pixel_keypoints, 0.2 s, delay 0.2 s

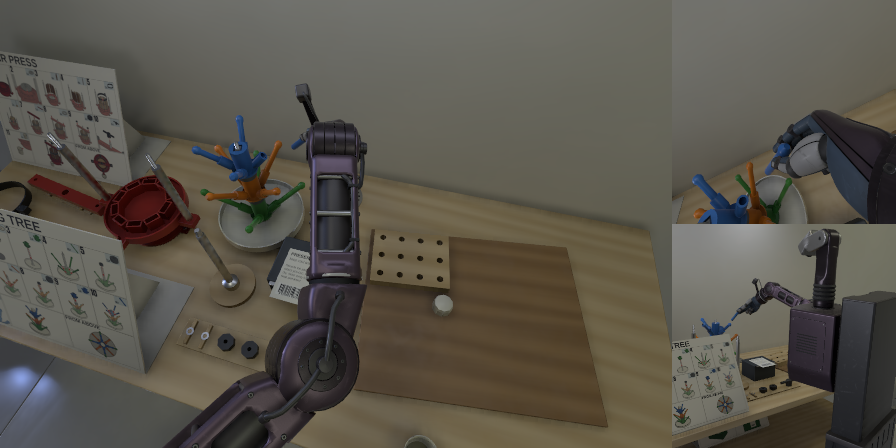R -50 -160 669, -65 -9 76, 73 -35 59, 4, tips 12 32 105, 20 48 105, 6 50 105, -9 36 47, -18 35 43. Base. Camera 747, -5 -56 -83

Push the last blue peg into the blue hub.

R516355500467368503475365498t501512495i499495499m499493497r500500500l500500500 B492482517
